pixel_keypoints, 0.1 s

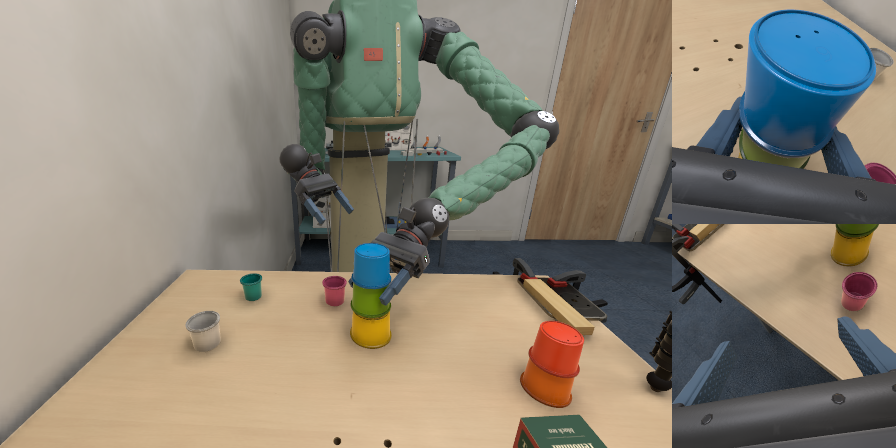R -1 -29 835, 57 77 -28, -69 27 -67, 101. L 64 122 578, -65 65 -40, -68 -24 70, 68. Camera 426, -2 -94 -35

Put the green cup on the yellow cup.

R475435500 L568533503517584500550610507
